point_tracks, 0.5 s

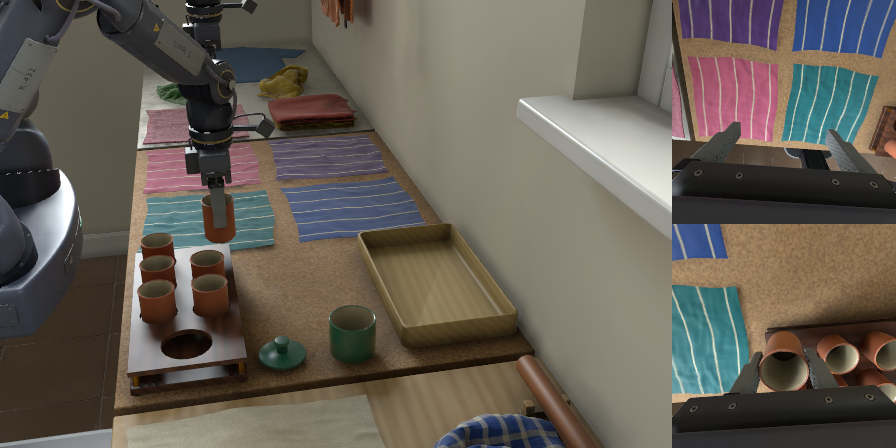R -195 -20 1272, 1 89 45, 19 44 -88, 53. L -249 -284 1524, 1 89 45, 19 44 -88, 110. Base. Camera 676, -1 -89 -45
0: (211.6, 143.1, 1.218)
1: (216.7, 201.8, 1.304)
2: (219.2, 220.5, 1.241)
10: (204.7, 19.3, 1.470)
11: (211.8, 89.7, 1.467)
12: (208.5, 71.6, 1.581)
base: (0.000, 0.000, 0.000)

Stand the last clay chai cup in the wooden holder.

0: (196.9, 161.9, 1.218)
1: (202.8, 219.6, 1.304)
2: (204.5, 238.6, 1.242)
10: (204.6, 19.3, 1.470)
11: (211.8, 89.7, 1.467)
12: (208.5, 71.6, 1.581)
